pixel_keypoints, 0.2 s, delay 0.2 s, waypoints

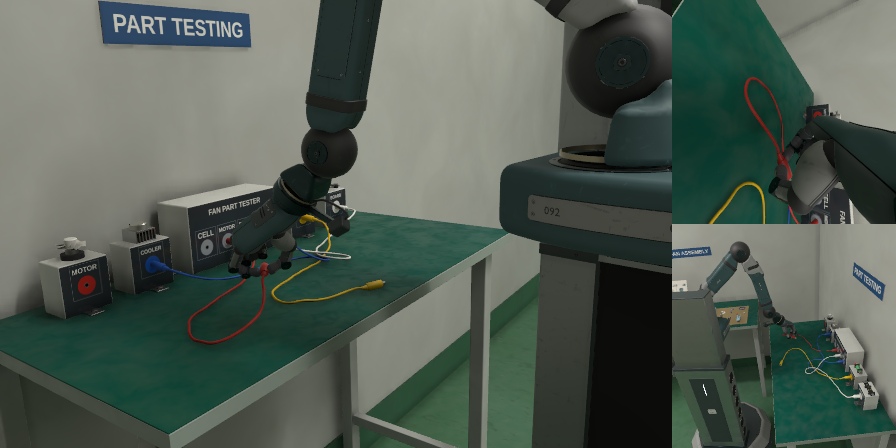R -111 77 927, 2 70 71, -97 19 -15, 2, tips 18 34 106, 18 58 107, 7 45 63. Base. Camera 1148, -3 -97 -24

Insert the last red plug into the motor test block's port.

R389471488407550492396555491t501506497i501494498m500499501 B500500499
